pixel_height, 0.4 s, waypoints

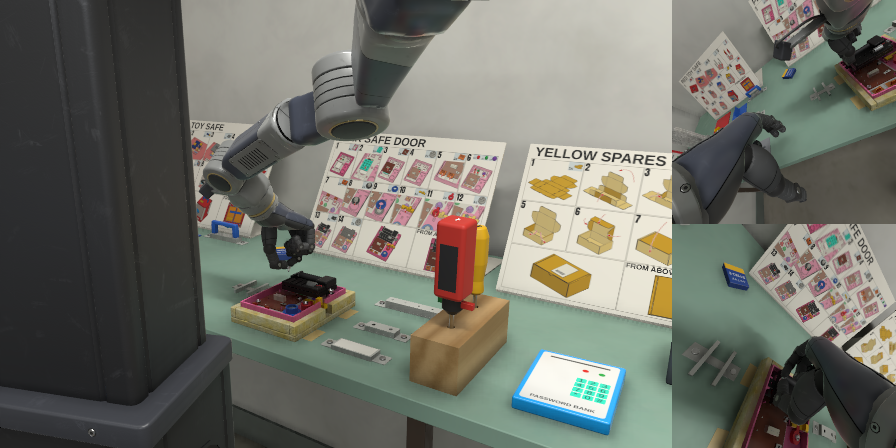R -87 369 1028, 13 99 -8, 63 -2 78, 0, tips 17 35 106, 19 54 108, 6 43 70, -10 41 62, -21 40 57. L -360 298 967, 0 100 0, -42 0 -91, 90, tips 15 6 124, 23 -99 125, 6 -99 125, -10 -40 66, -21 -39 59. Base. Camera 428, 0 27 96, 100 1 0

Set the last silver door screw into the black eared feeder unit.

R290275046500500500500t500502499i500498499m500500500r500500501l500500500 L126243130t500501500m500500500r500500500l499500500 B500500500
